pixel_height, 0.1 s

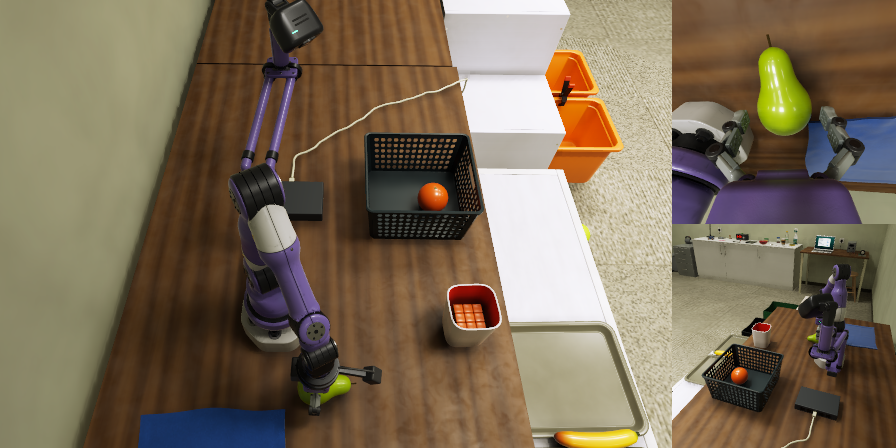R -36 890 278, -6 99 9, -5 9 -100, 82. Camera 934, 0 81 58, 100 0 0

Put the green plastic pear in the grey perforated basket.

R315385031500500500501
